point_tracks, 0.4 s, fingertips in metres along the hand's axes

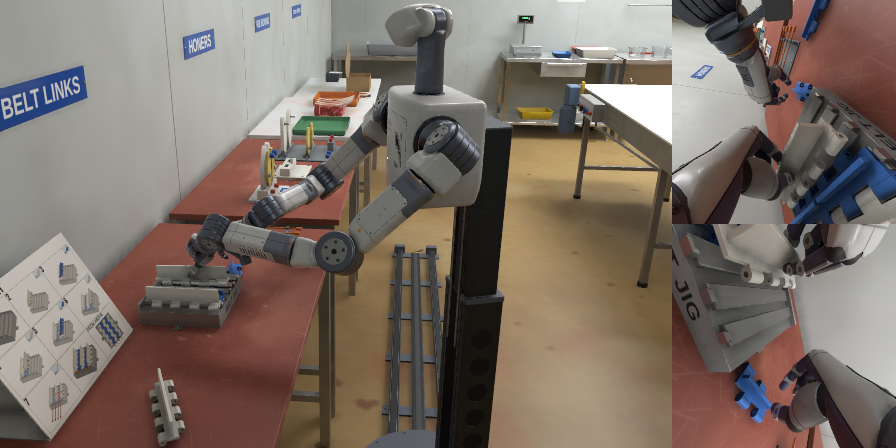R -309 94 1940, -11 57 82, -98 6 -17, 10, tips 14 29 125, 15 64 125, 6 44 74, -10 40 66, -21 39 59. L -385 126 1759, -59 72 38, -10 40 -91, 0, tips 15 -39 124, 16 -55 126, 7 -45 64, -10 -42 57, -22 -41 52. Base. Camera 848, 0 -93 -36
0: (230.0, 232.0, 1.842)
1: (236.0, 254.2, 1.943)
2: (225.9, 254.9, 1.938)
3 thumb: (0.014, 0.029, 0.125)
4 index: (0.015, 0.064, 0.125)
5 middle: (0.006, 0.044, 0.074)
6 ring: (-0.010, 0.040, 0.066)
7 little: (-0.021, 0.039, 0.059)
10: (214.8, 238.3, 1.714)
11: (190.7, 271.6, 1.750)
12: (192.9, 268.1, 1.768)
13 thumb: (0.015, -0.039, 0.124)
14 index: (0.016, -0.055, 0.126)
15 middle: (0.007, -0.045, 0.064)
16 ring: (-0.010, -0.042, 0.057)
17 little: (-0.022, -0.041, 0.052)
base: (0.000, 0.000, 0.000)

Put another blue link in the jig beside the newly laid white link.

0: (230.0, 232.0, 1.843)
1: (236.0, 254.2, 1.943)
2: (225.8, 254.9, 1.938)
3 thumb: (0.015, 0.029, 0.125)
4 index: (0.015, 0.065, 0.125)
5 middle: (0.006, 0.044, 0.073)
6 ring: (-0.010, 0.041, 0.066)
10: (215.0, 242.9, 1.713)
11: (190.2, 275.6, 1.750)
12: (192.5, 272.0, 1.768)
13 thumb: (0.016, -0.046, 0.122)
14 index: (0.017, -0.048, 0.123)
16 ring: (-0.011, -0.042, 0.057)
17 little: (-0.021, -0.040, 0.053)
